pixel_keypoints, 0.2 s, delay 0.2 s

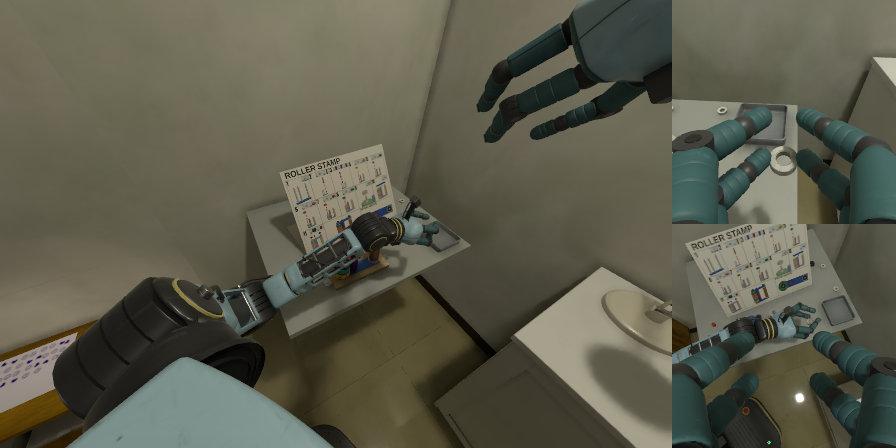R 199 -119 246, -11 14 98, 99 -10 12, 42, tips 19 -29 131, 19 29 131, -19 29 131, -19 -28 131. L 254 6 626, 81 -6 59, 51 57 -65, 17, tips 19 17 131, 19 -17 131, -19 -18 131, -19 17 131. Base. Head 40 41. Camera 606, 0 -75 -66

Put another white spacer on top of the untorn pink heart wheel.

R860146501655339502701335499i500500500m500499499r500500500 L520493447563506416554490433t500500501i500500500m500506498r500495498 B500500500
